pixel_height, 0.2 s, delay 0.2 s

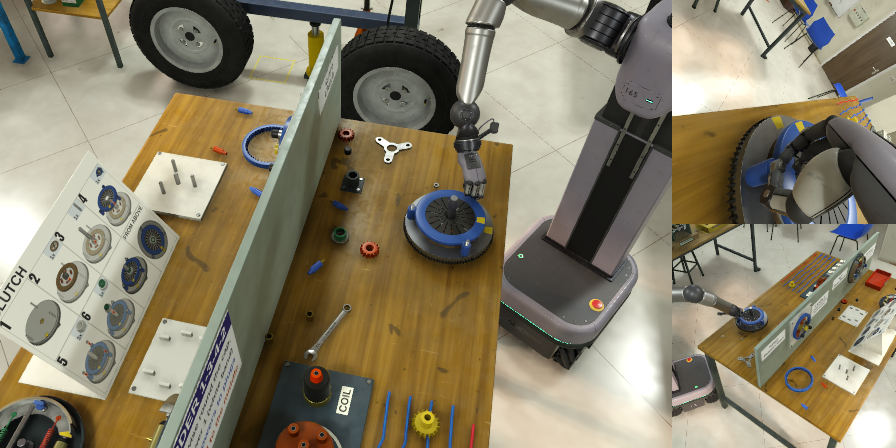R 336 1167 1040, 1 100 -5, 20 -5 -98, 4, tips 14 27 91, 15 50 92, 5 37 62, -8 34 55. Base. Camera 1244, 0 78 63, 100 0 0

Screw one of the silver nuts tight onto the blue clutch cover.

R471192077500604500496t501506496i501493496m500500497r500500498 B500500500
